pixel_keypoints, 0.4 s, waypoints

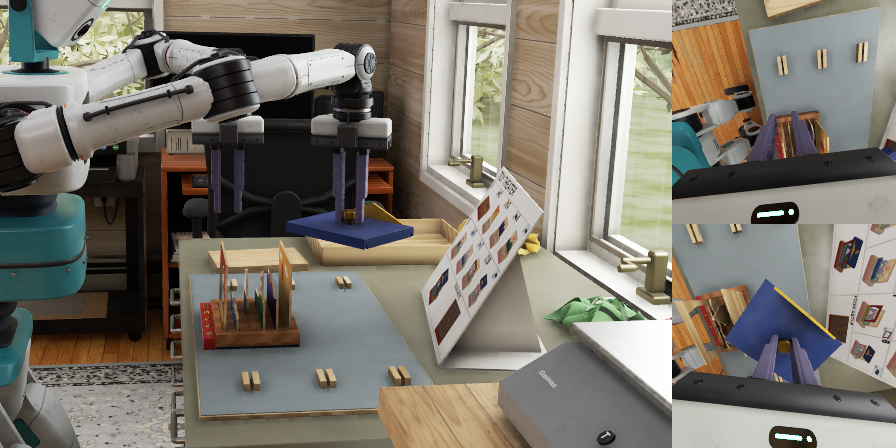R 23 -15 1687, -2 97 22, 98 6 -19, 23. L -202 -34 1847, -2 98 22, 99 -1 16, 26. Base. Camera 585, 3 -97 -22

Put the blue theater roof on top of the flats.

R491377505481481499499479511 L395373550406463550382464550 B500500500
